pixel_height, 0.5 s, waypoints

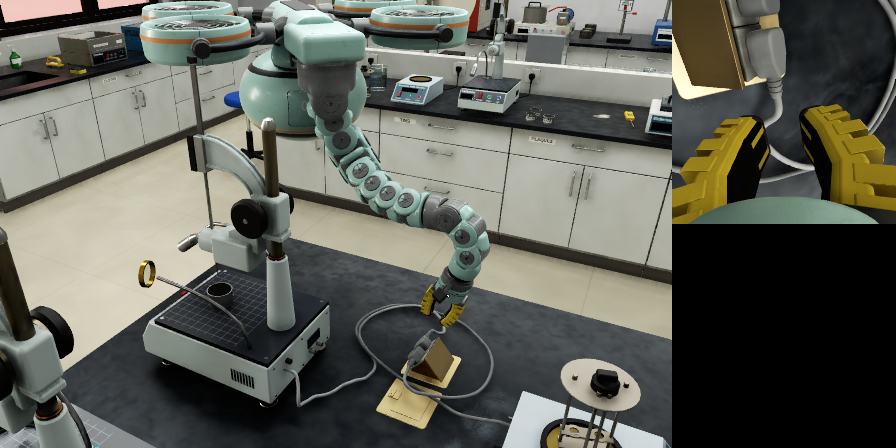R 225 782 1064, -32 94 11, -84 -33 44, 24. Camera 879, 0 46 89, 100 1 0

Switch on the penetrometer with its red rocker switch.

R440267220501500500498
